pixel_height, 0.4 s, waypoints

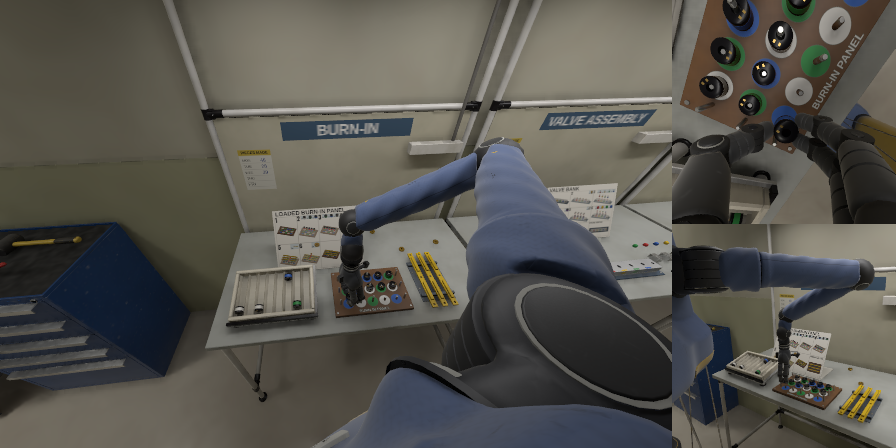R 52 807 513, 0 100 -1, 51 -1 -86, 24, tips 0 -24 176, 15 23 178, -15 22 178. Base. Camera 884, 0 64 77, 100 0 0

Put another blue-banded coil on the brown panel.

R348295074500500500486t500509497i500494498m500493498 B500500500
